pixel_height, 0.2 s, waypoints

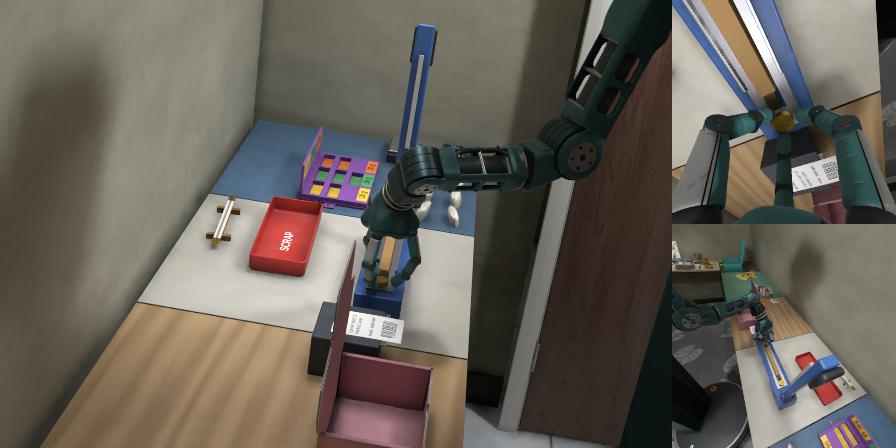R 177 841 1614, 0 100 0, 45 0 -89, 32, tips 0 -24 152, 21 12 152, -21 12 152. Base. Camera 938, 5 42 91, 99 -11 0

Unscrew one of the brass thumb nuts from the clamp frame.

R381275097500500500499t500503500i498499500m502499500 B500500500
